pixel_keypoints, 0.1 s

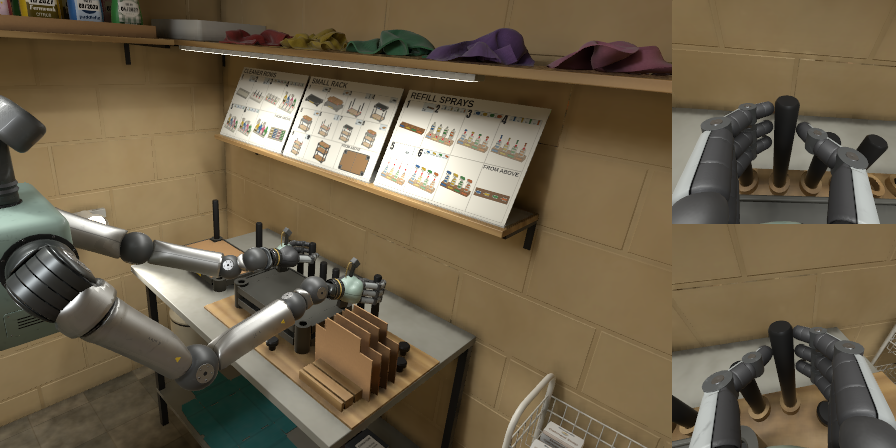R 119 190 1369, 77 4 64, 59 33 -73, 25, tips 0 -22 145, 23 18 147, 0 20 147, -23 20 147. L -89 101 1564, 69 -4 72, 69 31 -65, 26, tips 0 24 145, 23 -20 146, 0 -20 146, -23 -21 146. Base. Camera 1619, 6 -93 -37

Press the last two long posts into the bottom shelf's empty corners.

R508594500534588498542595502t500504500i500497500m500495500r500495500 L447547500477544502470539498t500496500i500505500m500505500r500504500 B500500500
